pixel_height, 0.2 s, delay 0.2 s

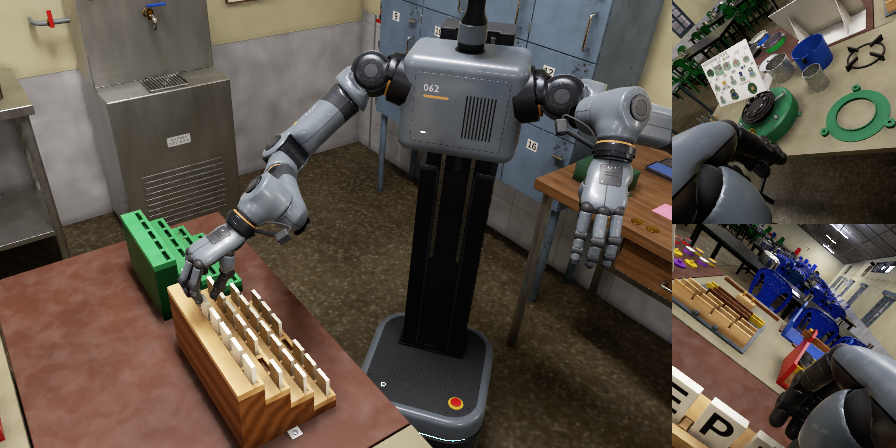R -239 741 856, -21 97 -15, -80 -26 -54, 17, tips 17 30 123, 25 63 124, 6 64 125, -13 40 67. L 429 575 817, 0 100 0, 32 0 95, 96, tips 17 13 122, 29 -106 123, 6 -107 125, -18 -107 121. Camera 954, 1 56 83, 100 -1 0

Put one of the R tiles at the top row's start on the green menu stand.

R206300196500500500487t500506500i500492500m500492500r500500500 L582237380
